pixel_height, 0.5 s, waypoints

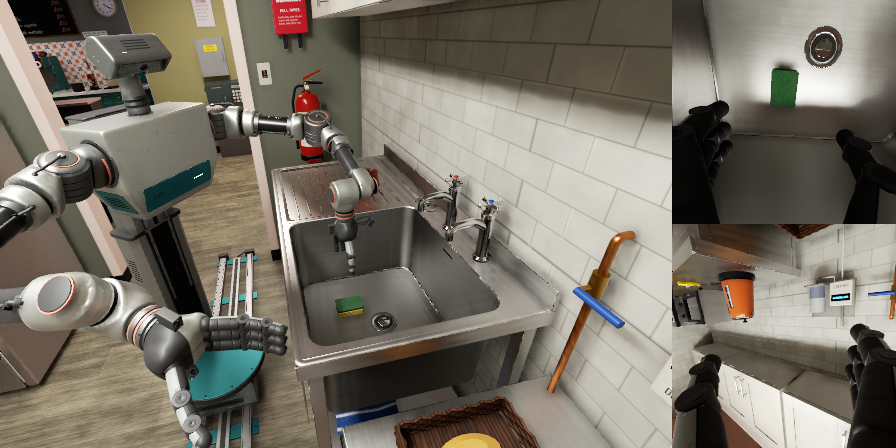R -142 383 268, 89 17 -43, 44 0 90, 126, tips 0 -76 145, 23 74 147, 0 74 147, -23 74 147. L -1 651 893, 1 100 -1, 20 -1 -98, 110, tips 0 65 145, 23 -63 147, 0 -63 147, -23 -63 147. Base. Camera 886, -3 51 86, 100 6 0

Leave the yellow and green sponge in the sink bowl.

R243379504t500499499i500500500m500500500r500500500 L345229338500500501501t500500500i500500500m500500500r500500500 B500500500
